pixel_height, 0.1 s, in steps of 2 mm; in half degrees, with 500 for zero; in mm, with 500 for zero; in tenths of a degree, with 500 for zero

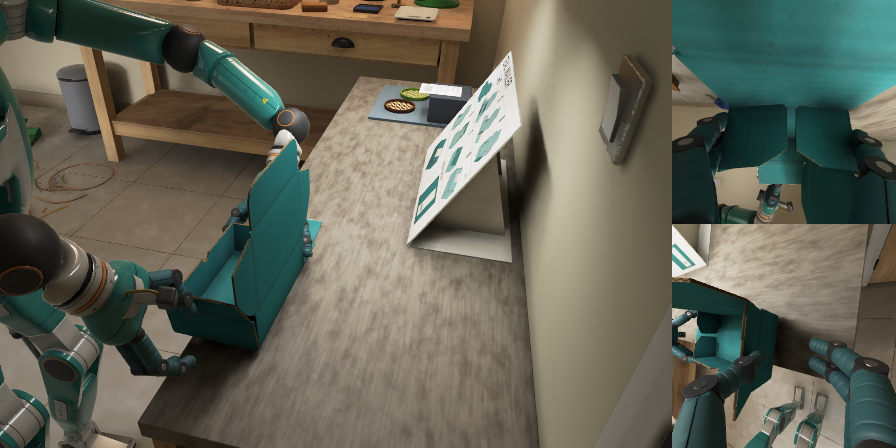R -177 475 450, 41 82 40, -6 46 -88, 46, tips 0 -28 144, 12 36 147, -12 36 147. L -115 551 733, -17 63 -76, 97 -2 -23, 126, tips 0 81 142, 12 -66 148, -12 -68 148. Base. Camera 1383, 1 57 82, 100 -2 0

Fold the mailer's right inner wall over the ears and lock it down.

R195315450501500500512t500488502i500500500m500500500 L260247416499501502490t500474508i500527503m500509503 B500500500
